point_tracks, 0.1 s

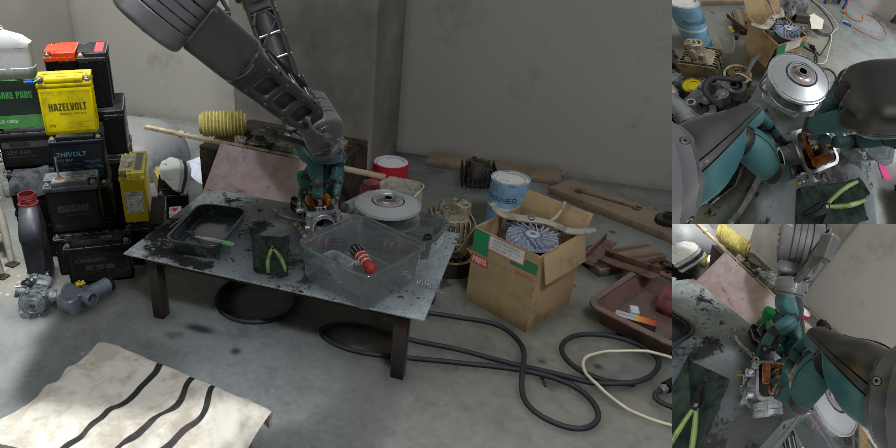R -27 -52 1266, -2 88 47, 23 -45 86, 0, tips 19 38 106, 19 53 108, 7 45 63, -11 43 56. L -42 -37 1326, -26 91 -32, -87 -37 -32, 18, tips 15 -23 124, 15 -67 125, 7 -45 63, -10 -43 56. Base. Camera 639, 2 -89 -46
0: (321.5, 138.6, 1.210)
1: (319.8, 198.5, 1.257)
2: (322.3, 194.3, 1.274)
3: (0.019, 0.038, 0.106)
4: (0.019, 0.053, 0.108)
5: (0.007, 0.045, 0.063)
6: (-0.011, 0.043, 0.056)
10: (330.3, 153.8, 1.365)
11: (306.6, 201.3, 1.320)
12: (323.0, 208.3, 1.332)
13: (0.015, -0.023, 0.124)
14: (0.015, -0.067, 0.125)
15: (0.007, -0.045, 0.063)
16: (-0.010, -0.043, 0.056)
base: (0.000, 0.000, 0.000)

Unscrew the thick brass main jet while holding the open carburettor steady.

0: (321.2, 140.4, 1.209)
1: (319.5, 200.5, 1.255)
2: (322.1, 196.0, 1.274)
3: (0.019, 0.033, 0.107)
4: (0.019, 0.058, 0.108)
6: (-0.010, 0.043, 0.056)
10: (330.5, 154.1, 1.363)
11: (310.0, 203.0, 1.321)
12: (319.9, 207.2, 1.328)
13: (0.017, -0.032, 0.123)
14: (0.016, -0.059, 0.123)
